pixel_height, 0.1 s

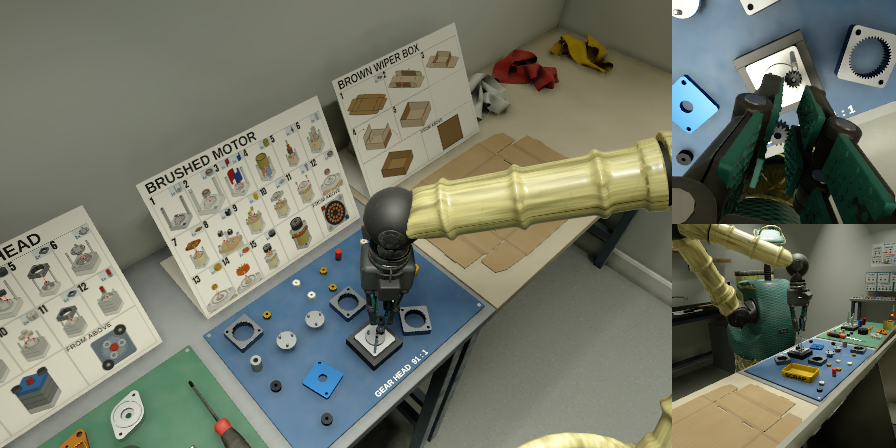R 86 761 496, -1 100 1, 100 1 3, 14. Camera 890, 1 74 67, 100 -1 0

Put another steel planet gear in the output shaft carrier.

R379309120500500500497
